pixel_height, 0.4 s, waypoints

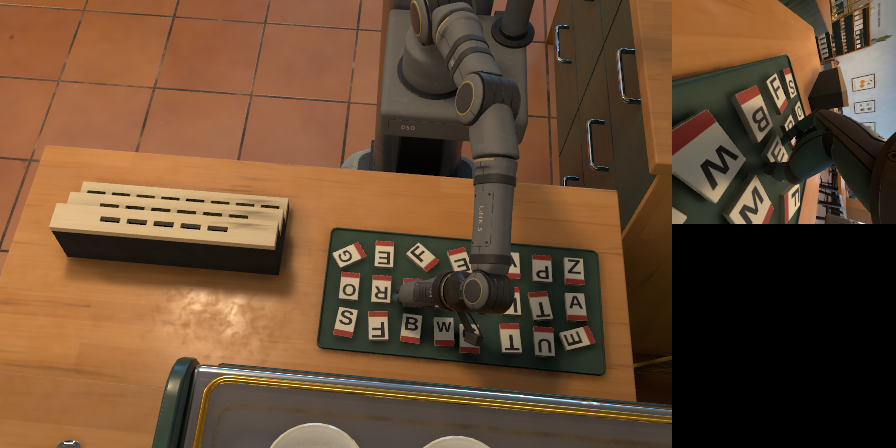R 130 1318 627, 3 91 42, -100 0 9, 16, tips 12 19 104, 14 59 105, 5 37 58. Base. Camera 1334, -1 86 51, 100 1 0

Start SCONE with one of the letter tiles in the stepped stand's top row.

R408293035500499500486t501508499i500493499m500500497 B501500500
